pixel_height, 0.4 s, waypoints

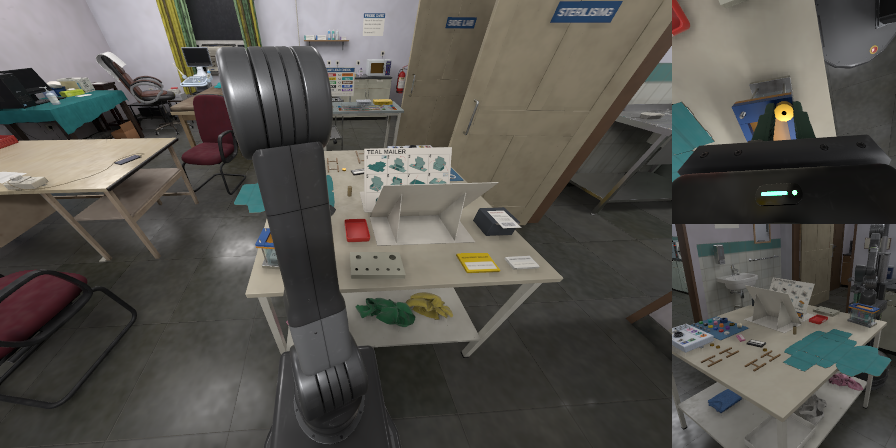R -99 528 537, 0 100 0, -18 0 -98, 23. Base. Head -4 40. Camera 674, 0 64 76, 100 0 0

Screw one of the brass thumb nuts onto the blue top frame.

R305240145501592500477 B500500500 E501500
